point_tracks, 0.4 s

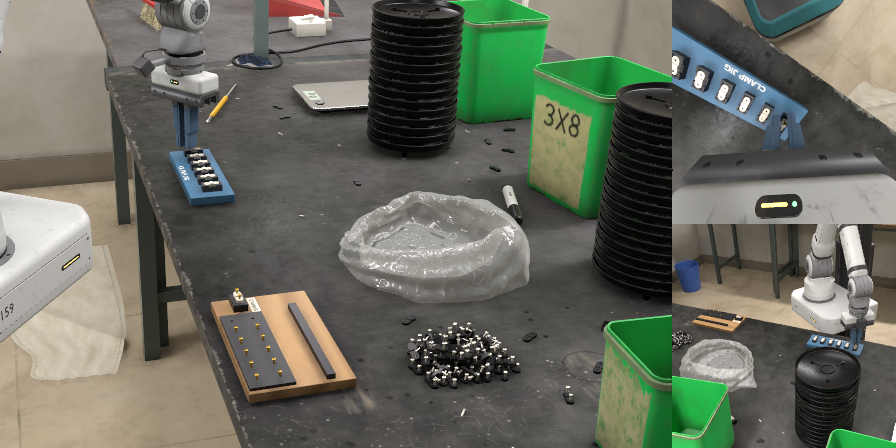R -254 -143 1685, -3 91 41, -82 -26 51, 9. Camera 1385, 3 -91 -42
0: (183.5, 70.0, 1.636)
1: (192.1, 140.9, 1.677)
2: (179.2, 137.1, 1.693)

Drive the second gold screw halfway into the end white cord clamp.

0: (184.4, 70.8, 1.636)
1: (194.8, 140.6, 1.682)
2: (178.2, 138.8, 1.688)
